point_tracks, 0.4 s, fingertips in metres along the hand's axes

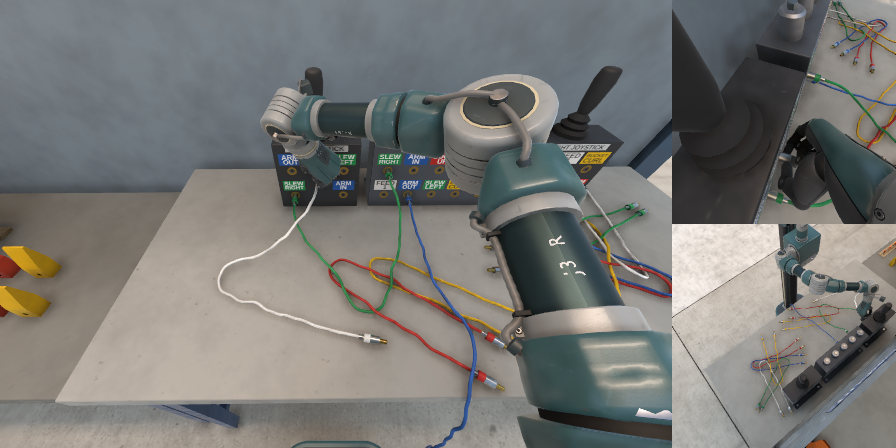R -53 -126 666, -34 24 91, 93 26 28, 0, tips 13 39 105, 18 63 109, 6 45 63, -10 44 56, -22 42 51. Base. Head 0 47. Camera 522, 0 -68 -73
0: (329.4, 150.3, 0.557)
1: (310.5, 172.3, 0.664)
2: (318.1, 174.8, 0.669)
3 thumb: (0.013, 0.039, 0.105)
4 index: (0.018, 0.063, 0.109)
5 middle: (0.006, 0.045, 0.063)
6 ring: (-0.010, 0.044, 0.056)
7 little: (-0.022, 0.042, 0.051)
base: (0.000, 0.000, 0.000)
head: (-0.001, 0.821)

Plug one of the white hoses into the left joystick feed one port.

0: (329.6, 150.1, 0.556)
1: (310.5, 172.0, 0.662)
2: (318.0, 174.4, 0.668)
3 thumb: (0.016, 0.047, 0.100)
4 index: (0.020, 0.051, 0.103)
6 ring: (-0.010, 0.044, 0.055)
7 little: (-0.022, 0.042, 0.050)
